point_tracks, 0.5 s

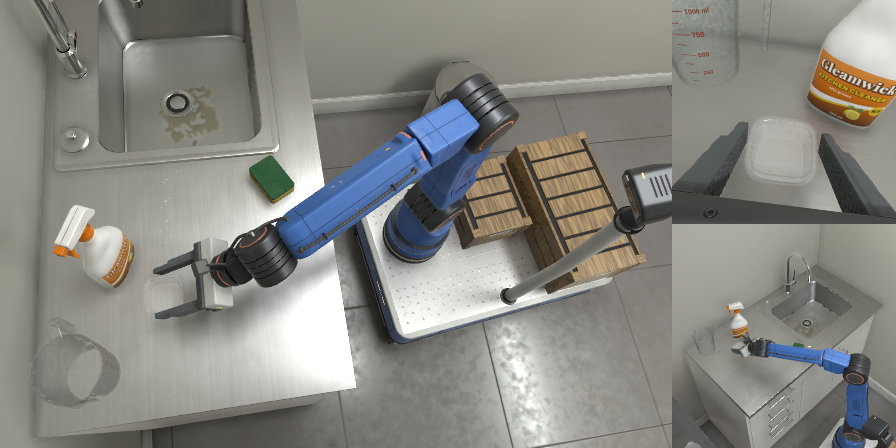R -349 138 1071, -83 30 47, -15 -93 33, 80. Camera 2037, 9 -34 -93
0: (204.0, 276.5, 1.014)
1: (162.6, 316.3, 1.054)
2: (160.4, 267.7, 1.087)

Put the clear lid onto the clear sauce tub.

0: (204.2, 276.6, 1.016)
1: (163.1, 318.9, 1.055)
2: (160.7, 265.5, 1.091)
